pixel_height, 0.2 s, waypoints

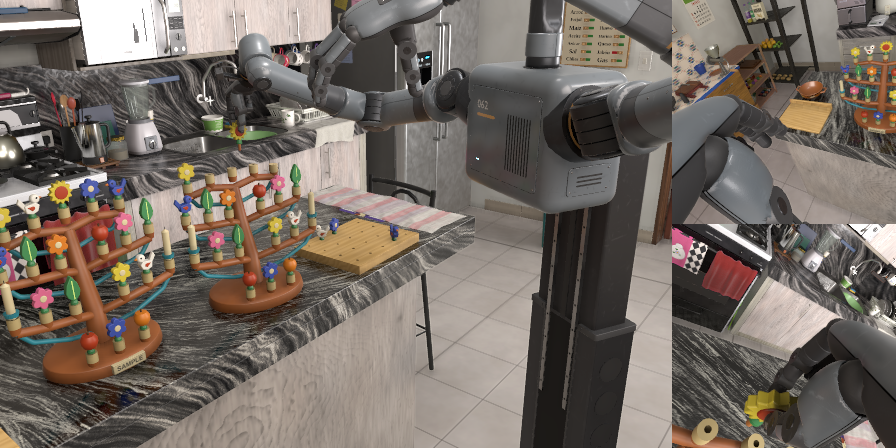R -261 304 1576, -4 100 6, -44 -7 89, 4, tips 16 30 124, 24 58 125, 6 44 67, -13 41 59. L 35 102 755, -10 94 33, 99 7 11, 96, tips 17 13 122, 29 -106 123, 6 -107 125, -18 -107 121. Base. Camera 743, -1 35 94, 100 3 0

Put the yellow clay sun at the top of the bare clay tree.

R229131427500504501496t502506499i499494498m500500501r500500500 L367085641500500500500 B500500500
